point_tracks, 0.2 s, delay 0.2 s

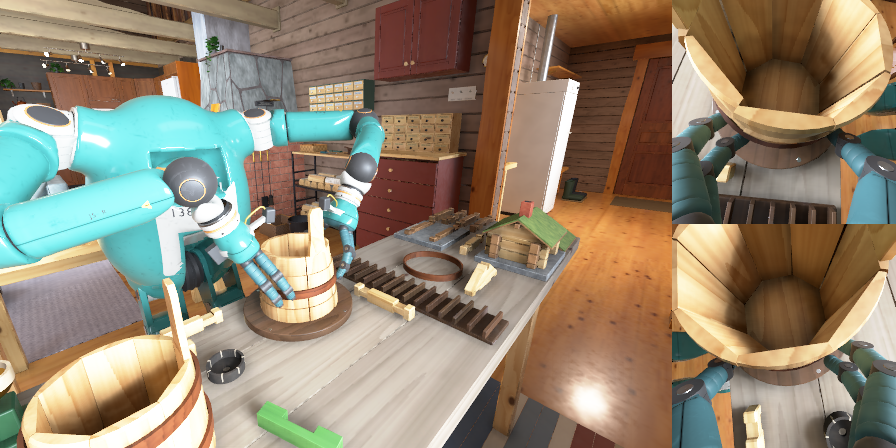R -129 111 582, 35 73 59, 62 29 -73, 98, tips 0 -57 146, 12 62 145, -12 53 147. L -37 86 672, -40 91 -12, -75 -26 60, 95, tips 0 56 145, 12 -67 144, -12 -46 147. Base. Camera 364, -1 -95 -31
0: (232.6, 237.2, 0.511)
1: (253.5, 269.4, 0.625)
2: (282.4, 296.3, 0.539)
3: (0.000, -0.057, 0.146)
4: (0.012, 0.062, 0.145)
5: (-0.012, 0.053, 0.147)
10: (340.3, 212.6, 0.686)
11: (300.1, 253.9, 0.707)
12: (338.3, 271.5, 0.637)
13: (0.000, 0.056, 0.145)
14: (0.012, -0.067, 0.144)
15: (-0.012, -0.046, 0.147)
base: (0.000, 0.000, 0.000)

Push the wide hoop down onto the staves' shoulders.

0: (238.3, 238.4, 0.521)
1: (259.5, 270.5, 0.630)
2: (285.5, 293.5, 0.556)
3: (0.000, -0.027, 0.145)
4: (0.012, 0.011, 0.141)
10: (337.4, 216.5, 0.682)
11: (298.8, 258.5, 0.697)
12: (331.9, 274.7, 0.637)
13: (0.000, 0.042, 0.146)
14: (0.012, -0.048, 0.148)
15: (-0.012, -0.044, 0.147)
